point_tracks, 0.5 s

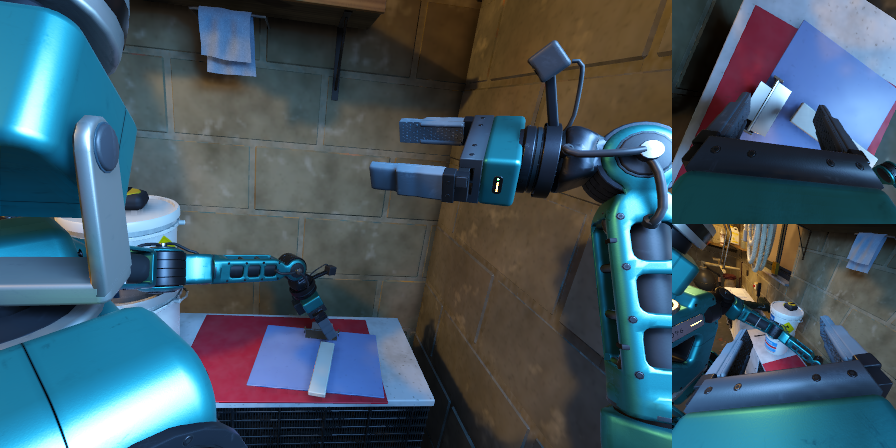R 69 -82 379, -90 -15 42, 42 -63 66, 94. L -31 277 931, 39 81 43, 35 30 -89, 88. Camera 621, 9 -94 -32
0: (515.3, 158.4, 0.329)
1: (379.9, 177.7, 0.342)
2: (410.0, 128.2, 0.417)
10: (305.3, 291.5, 0.879)
11: (330.4, 334.5, 0.883)
12: (318.0, 312.5, 0.979)

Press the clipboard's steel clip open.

10: (304.8, 294.8, 0.883)
11: (329.8, 337.5, 0.887)
12: (317.8, 315.1, 0.983)
